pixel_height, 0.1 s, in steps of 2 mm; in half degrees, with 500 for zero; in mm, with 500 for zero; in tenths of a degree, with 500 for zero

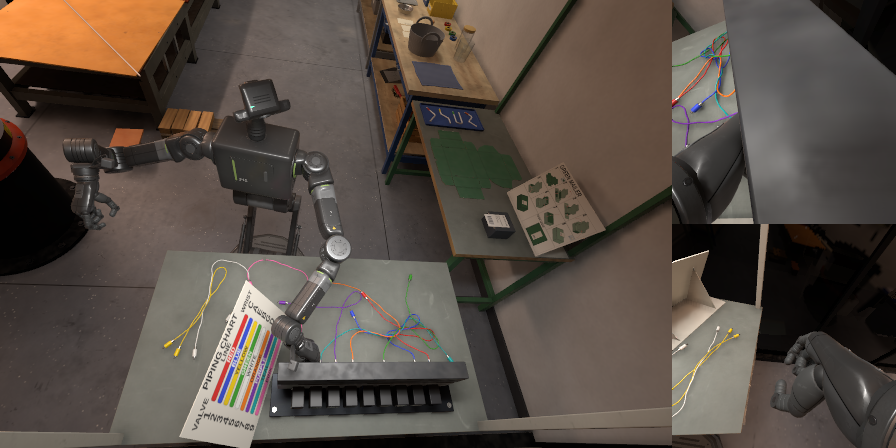R -583 893 554, 34 93 -11, -29 0 -96, 14, tips 18 26 106, 17 68 108, 6 44 74, -10 40 66, -22 40 59. L 61 1162 191, -20 91 -35, -97 -24 -8, 1, tips 17 -35 106, 20 -57 108, 7 -45 63, -10 -44 55, -22 -42 50. Base. Camera 2057, 12 81 57, 99 -15 0

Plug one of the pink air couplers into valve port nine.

R109221582500500500501t500500501i500500500m500500500r500500500l500500499 L301367447500500500499t505486493i502515490m500500500r500500500l500500500 B500500500
